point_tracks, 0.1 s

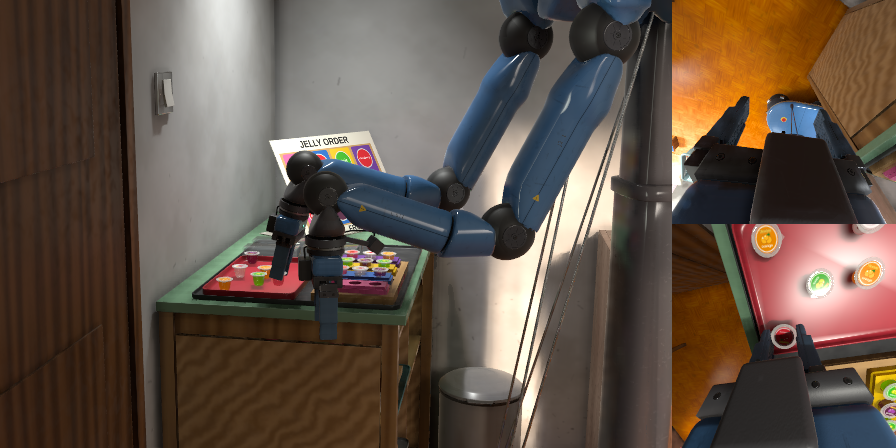R -118 98 1907, -24 94 22, 18 -18 97, 34. L -18 169 1556, 0 98 19, -10 -19 98, 94. Base. Camera 524, 1 -98 -19
0: (291.9, 215.8, 1.880)
1: (275.4, 273.1, 1.881)
2: (281.5, 267.1, 1.933)
10: (324.6, 253.2, 1.533)
11: (321.6, 312.1, 1.612)
12: (327.6, 332.1, 1.500)
base: (0.000, 0.000, 0.000)

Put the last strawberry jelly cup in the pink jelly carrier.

0: (303.2, 203.9, 1.871)
1: (288.6, 259.7, 1.888)
2: (290.8, 257.5, 1.908)
10: (324.8, 253.1, 1.533)
11: (321.8, 312.0, 1.611)
12: (327.7, 332.0, 1.500)
